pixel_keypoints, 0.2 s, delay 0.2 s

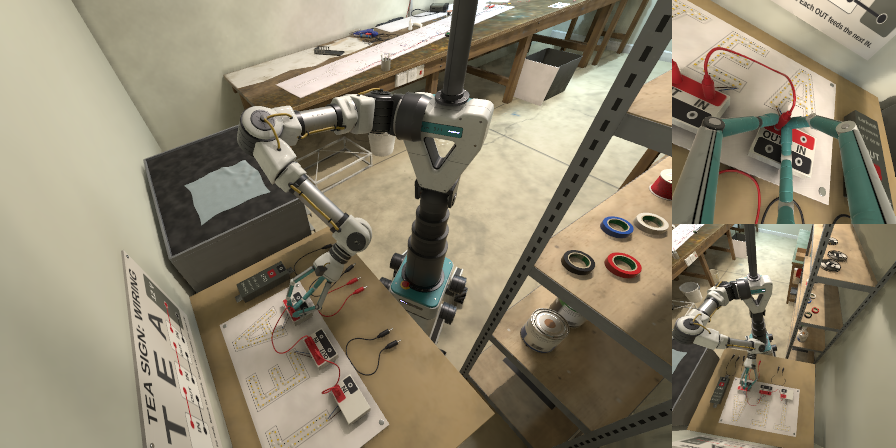R -122 247 880, -62 76 19, -49 -56 67, 6, tips 0 -14 199, 5 6 197, -3 6 197. Base. Camera 835, -11 -69 -72

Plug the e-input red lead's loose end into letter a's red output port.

R482581501459630506456623499t500499500i499500500m499500500 B500500500
